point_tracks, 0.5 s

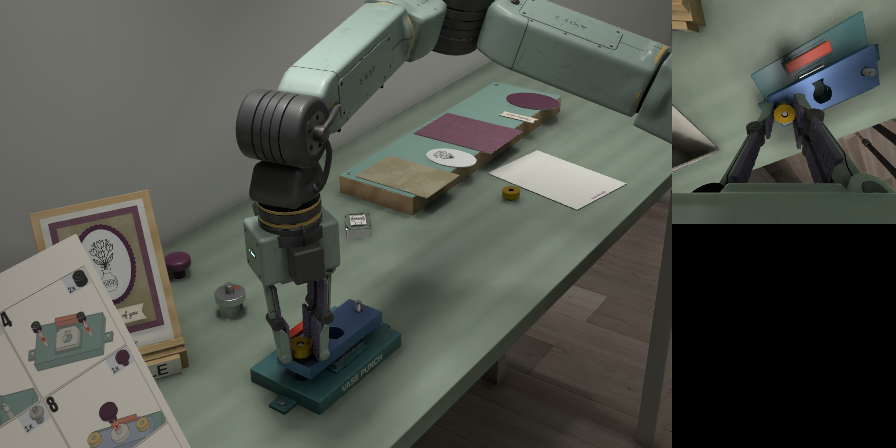R -39 124 1007, 4 87 49, 91 -23 34, 24. Base. Camera 660, -4 -87 -48
0: (291.1, 242.2, 0.949)
1: (279.5, 345.1, 1.000)
2: (317.3, 333.8, 1.014)
base: (0.000, 0.000, 0.000)

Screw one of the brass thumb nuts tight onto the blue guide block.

0: (292.2, 242.4, 0.949)
1: (283.9, 338.8, 1.009)
2: (315.0, 340.4, 1.005)
